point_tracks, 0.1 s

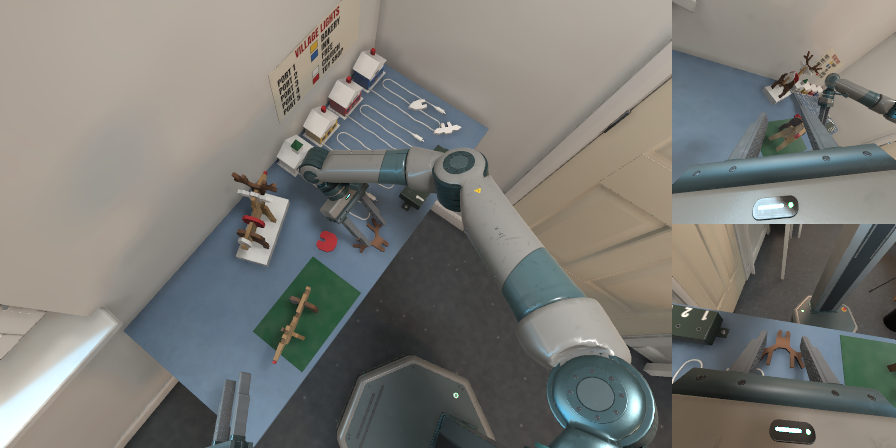R 102 21 1099, 57 61 55, -59 77 -24, 62. L -210 337 857, 1 -80 60, 60 -47 -65, 62. Base. Camera 1119, 1 -30 -95
0: (348.1, 202.4, 1.033)
1: (380.8, 219.0, 1.109)
2: (363.7, 242.3, 1.089)
10: (226.3, 445.4, 0.786)
11: (244.6, 377.1, 0.831)
12: (227.7, 385.6, 0.884)
base: (0.000, 0.000, 0.000)

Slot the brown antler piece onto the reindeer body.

0: (348.8, 203.9, 1.038)
1: (381.3, 220.4, 1.114)
2: (364.3, 243.6, 1.094)
